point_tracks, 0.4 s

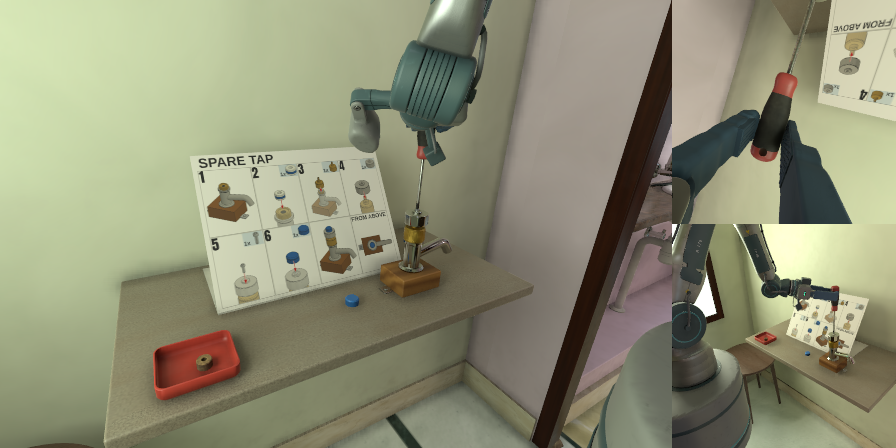R 150 -187 620, 18 -13 98, -98 -6 17, 32. Base. Camera 381, 2 -93 -36
0: (422.0, 107.0, 0.503)
1: (432.0, 120.6, 0.616)
2: (402.8, 120.4, 0.625)
base: (0.000, 0.000, 0.000)

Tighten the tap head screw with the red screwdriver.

0: (398.5, 108.6, 0.518)
1: (428.3, 122.7, 0.616)
2: (406.1, 121.9, 0.634)
